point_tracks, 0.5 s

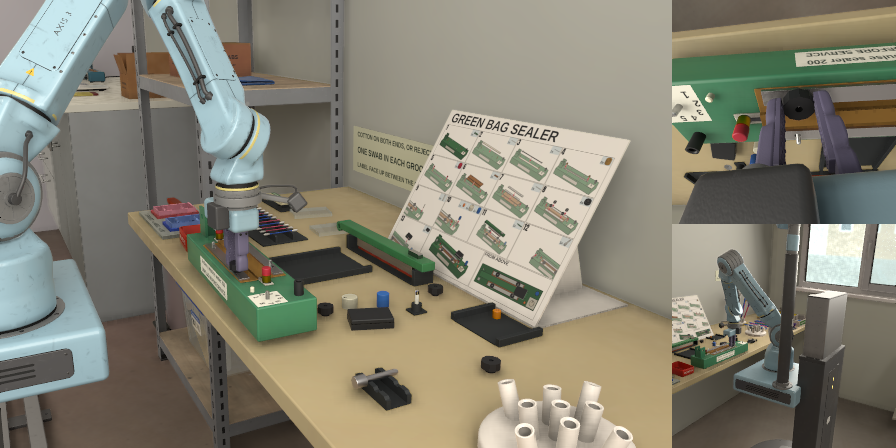R -144 57 1010, 0 96 28, -57 -23 79, 23. Base. Camera 417, 0 -96 -28
0: (236.2, 182.6, 0.977)
1: (245.8, 264.6, 0.993)
2: (232.8, 256.8, 1.027)
base: (0.000, 0.000, 0.000)

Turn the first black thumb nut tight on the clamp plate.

0: (228.6, 183.3, 0.978)
1: (227.9, 263.2, 1.002)
2: (235.4, 259.2, 1.020)
